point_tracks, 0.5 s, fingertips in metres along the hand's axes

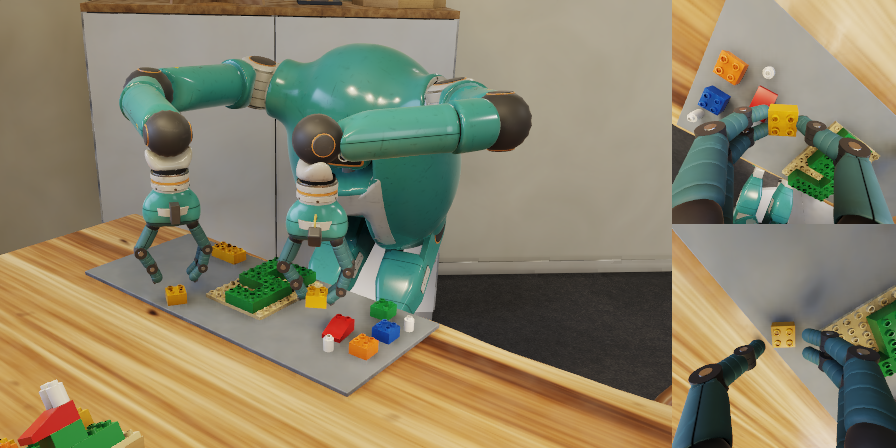R -267 79 1156, -3 93 36, 94 -9 33, 41, tips 0 -30 146, 12 28 146, -12 28 146. L -30 101 1057, -2 94 35, -100 -4 6, 26, tips 0 21 145, 12 -23 146, -12 -23 146. Base. Camera 552, 3 -93 -36
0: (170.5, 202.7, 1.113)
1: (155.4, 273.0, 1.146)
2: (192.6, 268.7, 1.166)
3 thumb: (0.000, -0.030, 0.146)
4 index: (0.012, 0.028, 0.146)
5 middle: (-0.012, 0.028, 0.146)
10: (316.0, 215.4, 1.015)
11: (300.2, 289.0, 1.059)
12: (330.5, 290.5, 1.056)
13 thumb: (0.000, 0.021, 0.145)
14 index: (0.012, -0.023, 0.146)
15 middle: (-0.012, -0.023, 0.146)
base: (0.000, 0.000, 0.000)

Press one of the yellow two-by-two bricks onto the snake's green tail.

0: (169.5, 202.5, 1.112)
1: (154.7, 272.9, 1.146)
2: (191.8, 268.6, 1.166)
3 thumb: (0.000, -0.029, 0.145)
4 index: (0.012, 0.027, 0.146)
5 middle: (-0.012, 0.028, 0.147)
10: (296.9, 192.4, 1.110)
11: (287.7, 263.0, 1.145)
12: (304.8, 259.7, 1.159)
13 thumb: (0.000, 0.006, 0.140)
14 index: (0.012, -0.011, 0.142)
15 middle: (-0.012, -0.010, 0.143)
